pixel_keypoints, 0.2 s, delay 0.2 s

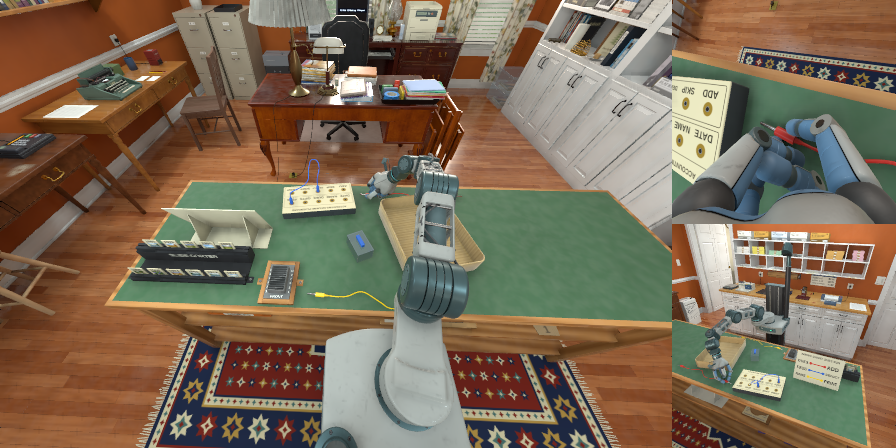R 161 -145 1065, -46 30 84, 70 70 14, 0, tips 0 21 130, 17 0 159, 0 -19 96, -16 0 159. Base. Head 1 51. Camera 752, 0 -63 -77

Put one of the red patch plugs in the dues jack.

R549436501531451501534455501t500505495i486500496m500495501r514500495 B500500500 E499500
